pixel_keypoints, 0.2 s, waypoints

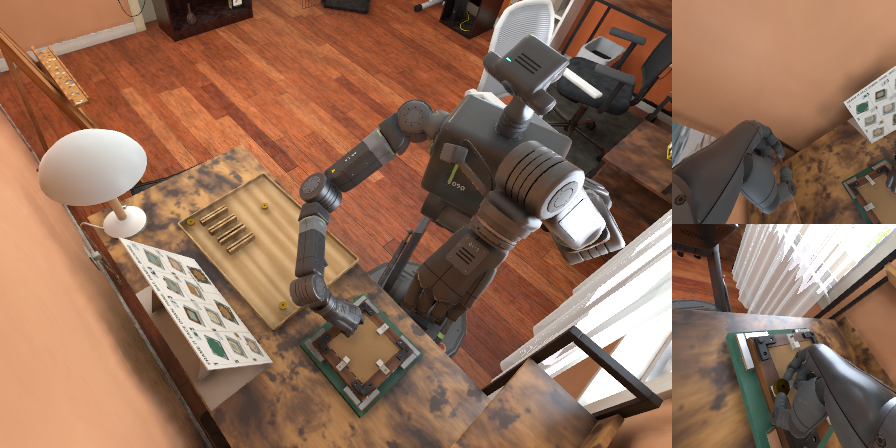R 21 282 1150, -9 59 80, 98 17 -2, 10, tips 18 28 106, 18 63 107, 6 44 72, -10 41 64, -21 39 58. L 129 106 587, -8 59 80, 75 -50 44, 6, tips 17 -32 106, 18 -62 108, 6 -43 74, -10 -41 66, -22 -39 59. Base. Camera 1145, 8 -59 -81

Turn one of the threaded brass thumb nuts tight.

R511620500503645500510648500t500503499i501495499m500500497r500500498l500500498 L614542500593602498583615502t500500501i500500500m500500500r500500500l500500500 B500500500
